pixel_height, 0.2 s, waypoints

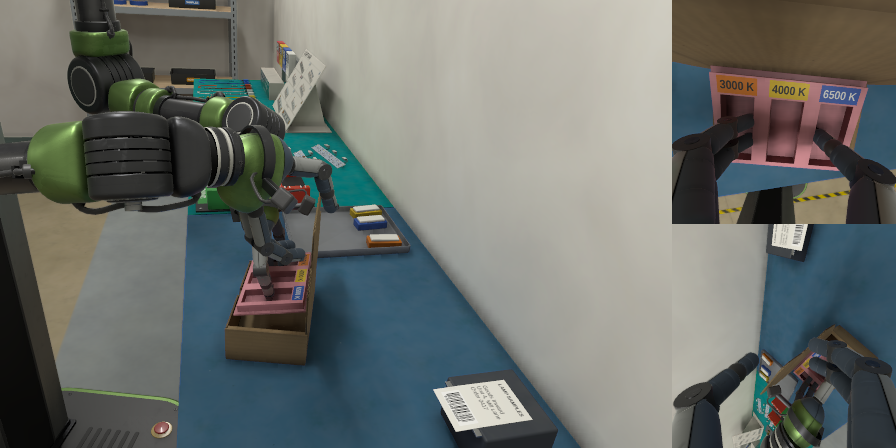R -13 286 561, 54 74 40, -60 67 -44, 54, tips 0 -36 145, 12 35 146, -12 35 146. L -73 447 699, 18 98 1, -3 1 -100, 62, tips 0 40 146, 12 -39 147, -12 -39 146. Base. Camera 543, 3 45 89, 100 -7 0

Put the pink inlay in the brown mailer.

R309225257500499500501t500500500i500501500m500501500 L270294059500500500485t500496500i500503500m500503500 B500500500
